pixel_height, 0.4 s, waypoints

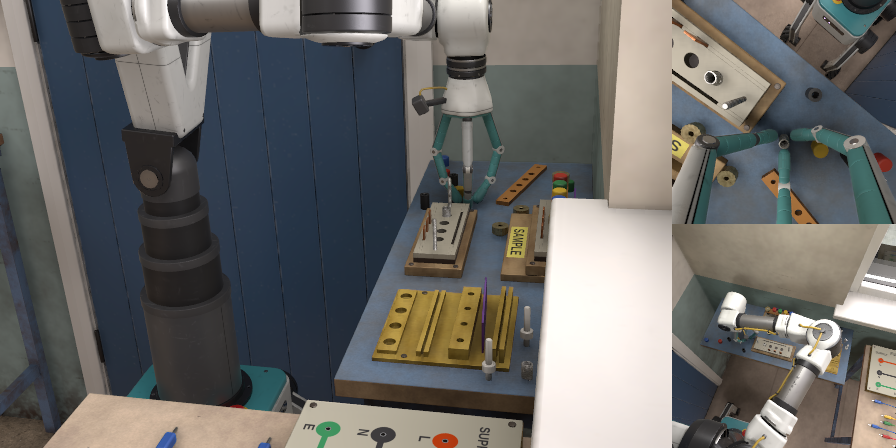R 175 553 1309, 0 100 0, 12 0 99, 19, tips 0 -16 200, 14 8 200, -14 8 199. Base. Camera 569, -3 41 91, 100 7 0

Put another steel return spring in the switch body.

R466195021500473500501t500499500i500500500m500500500 B500500500
